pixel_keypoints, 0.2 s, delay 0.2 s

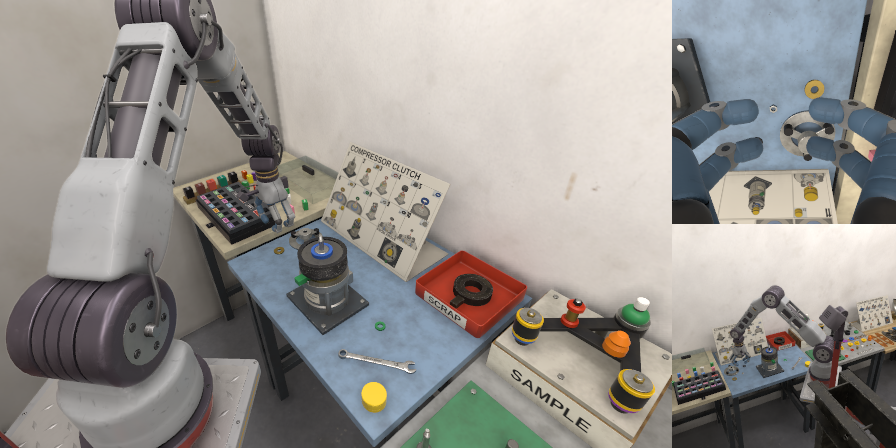R -169 2 1029, 6 82 56, -60 -42 68, 38, tips 19 -27 130, 18 27 130, -18 27 131, -18 -26 131. Base. Camera 709, -6 -82 -56

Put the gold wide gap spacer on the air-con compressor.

R429469573441527568430512571t500500500i500500500m500500500r500500500
